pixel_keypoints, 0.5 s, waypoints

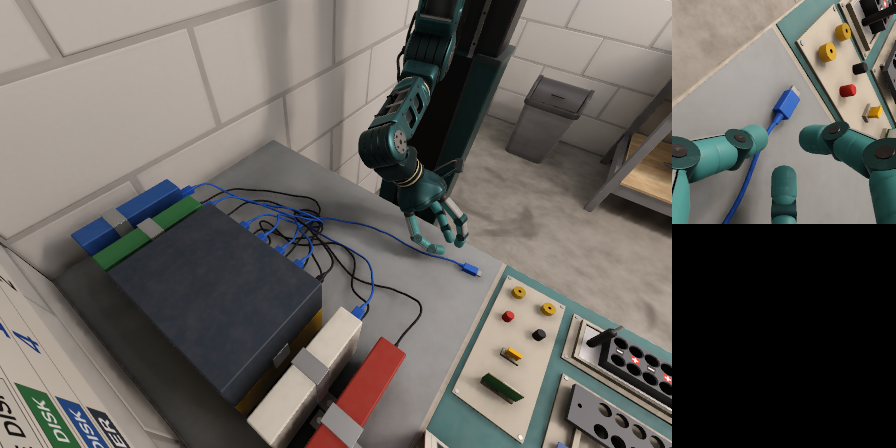R 224 35 623, 53 83 17, -35 40 -85, 26, tips 0 -22 152, 18 10 152, -18 11 153. Base. Camera 542, 3 -64 -77

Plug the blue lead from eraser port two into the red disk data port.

R603488496631553499633568507t500500500i500500500m500500500 B500500500
